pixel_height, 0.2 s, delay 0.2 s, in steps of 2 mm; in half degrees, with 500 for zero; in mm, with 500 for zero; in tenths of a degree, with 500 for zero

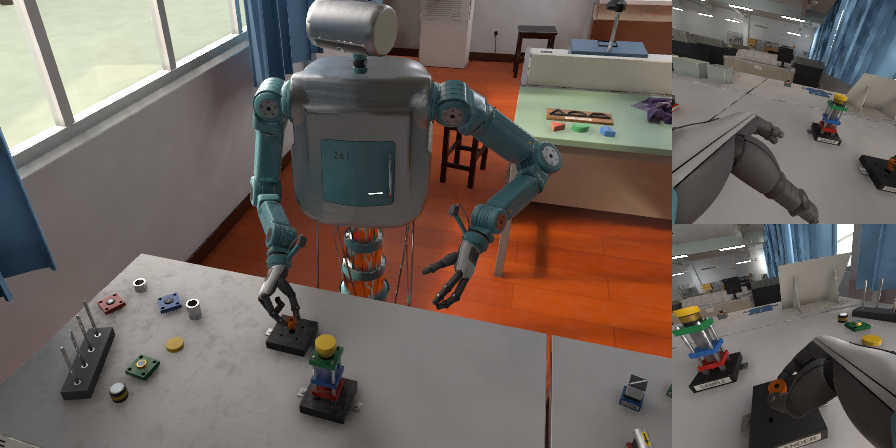R -146 906 962, 51 62 -59, -76 0 -65, 10, tips 15 29 124, 15 63 125, 6 45 63. L 202 836 987, -78 62 -8, -10 0 99, 96, tips 15 12 123, 21 -106 124, 4 -106 125. Base. Camera 1770, -2 55 84, 100 4 0

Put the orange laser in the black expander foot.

R289318431500500500490t501518494i503483494m500500500 L431285467 B500500500
